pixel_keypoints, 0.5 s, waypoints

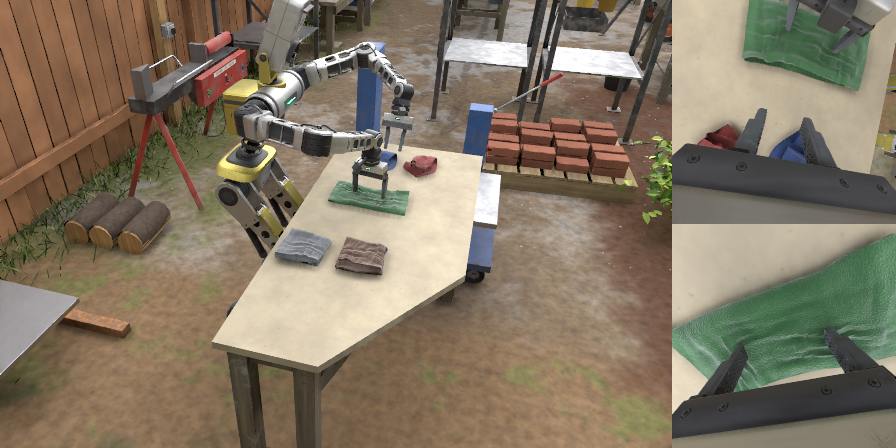R 122 -118 1974, -1 83 56, -90 -25 36, 100. L 217 -292 2053, -17 97 18, -95 -21 21, 44. Base. Camera 1803, 1 -83 -56

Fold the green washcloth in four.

R538406487550453495522442490 L564343496548387496565392496 B500500500
